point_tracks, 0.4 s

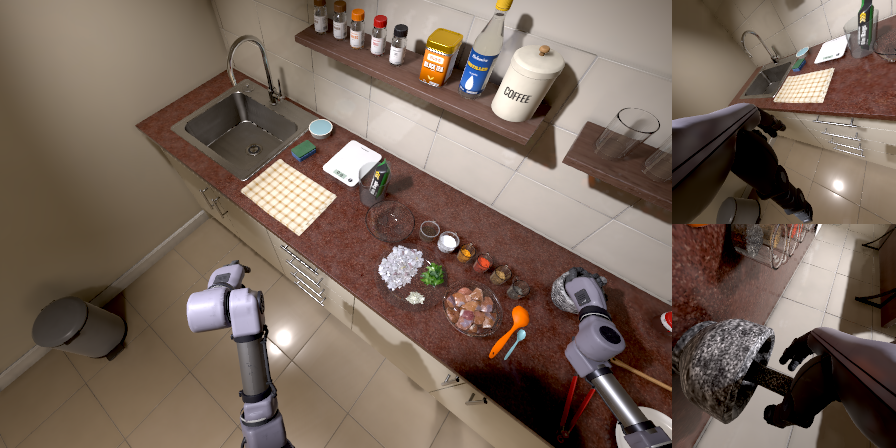R 749 179 911, 84 -18 51, -45 -75 48, 60, tips 15 9 124, 24 85 125, 5 84 125, -11 40 66, -27 37 59. L -236 173 801, 2 52 85, 19 83 -52, 96, tips 15 12 123, 26 -105 124, 5 -106 125, -16 -106 122, -40 -102 103. Base. Camera 1896, -2 -52 -85
0: (572.2, 296.5, 0.850)
1: (602.8, 296.0, 0.891)
2: (579.4, 272.8, 0.930)
3: (0.015, 0.009, 0.124)
4: (0.024, 0.085, 0.125)
5: (0.005, 0.084, 0.125)
6: (-0.011, 0.040, 0.066)
7: (-0.027, 0.037, 0.059)
10: (229.2, 272.0, 0.699)
11: (244.6, 312.1, 0.771)
12: (242.7, 269.5, 0.831)
13: (0.015, 0.012, 0.123)
14: (0.026, -0.105, 0.124)
15: (0.005, -0.106, 0.125)
16: (-0.016, -0.106, 0.122)
17: (-0.040, -0.102, 0.103)
base: (0.000, 0.000, 0.000)

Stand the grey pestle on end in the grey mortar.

0: (572.0, 296.9, 0.841)
1: (603.0, 296.3, 0.882)
2: (579.3, 272.9, 0.921)
3: (0.015, 0.010, 0.124)
6: (-0.012, 0.040, 0.066)
7: (-0.027, 0.038, 0.059)
